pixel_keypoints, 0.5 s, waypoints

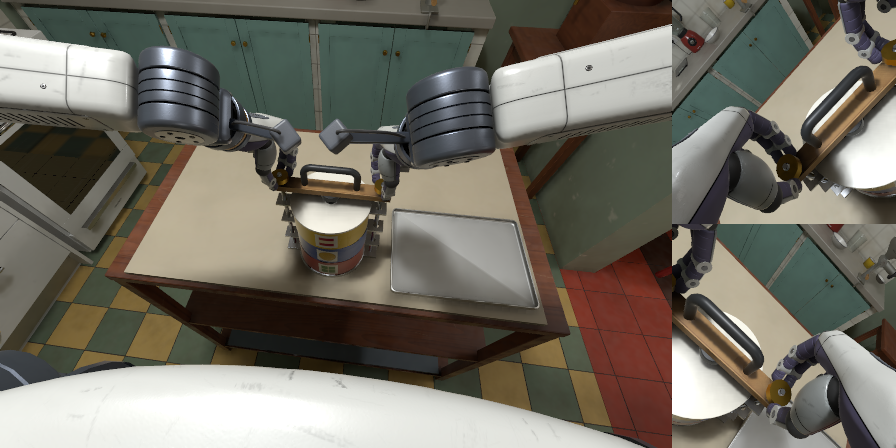R 78 -66 480, 0 57 82, -7 -82 57, 22, tips 14 26 124, 24 64 126, 6 63 126, -10 40 58, -21 40 53. L -96 -83 492, 0 57 82, -38 76 -53, 22, tips 14 -27 125, 24 -64 126, 6 -64 125, -9 -40 59, -21 -40 54. Base. Head 7 56. Camera 603, 0 -56 -83

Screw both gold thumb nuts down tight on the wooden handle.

R559349498541447514552434486t502511497i499494498m500494498r499502498l500501499 L428333496435429513450421484t500493498i500504499m500502499r500499498l500499498 B500500500 E501500
